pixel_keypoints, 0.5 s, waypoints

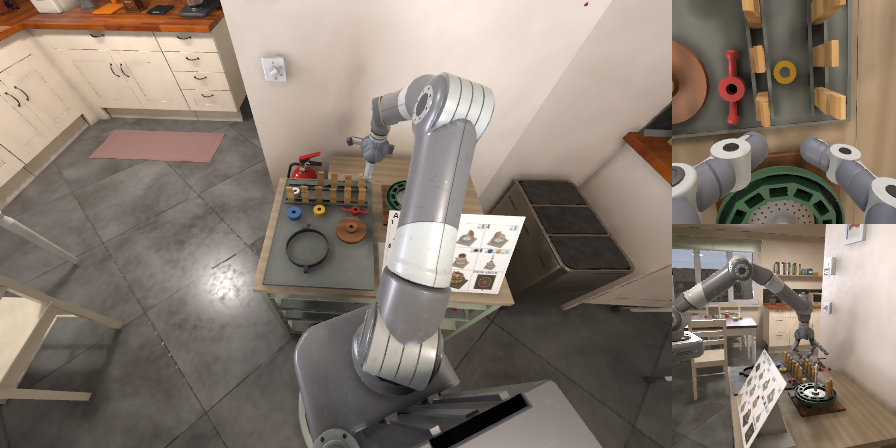R 123 -205 1025, -10 50 86, 18 -84 51, 25, tips 0 -25 176, 30 124 158, 0 23 178, -30 125 157. Base. Camera 908, 0 -58 -81

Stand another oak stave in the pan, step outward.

R513406536511446529512430534t500499500i500500500m500500500r500500500 B500500500
